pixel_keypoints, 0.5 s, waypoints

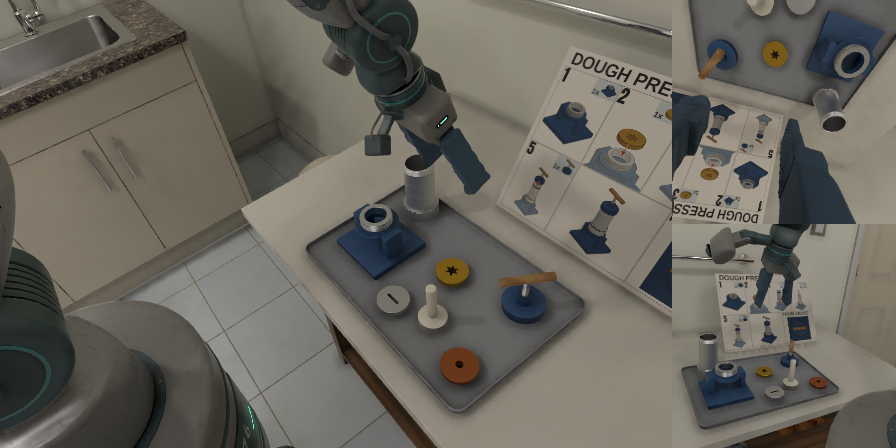R 140 -96 672, 43 42 80, -57 -56 60, 72. Camera 676, -18 -69 -70

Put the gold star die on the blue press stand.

R576428633620509620580461611
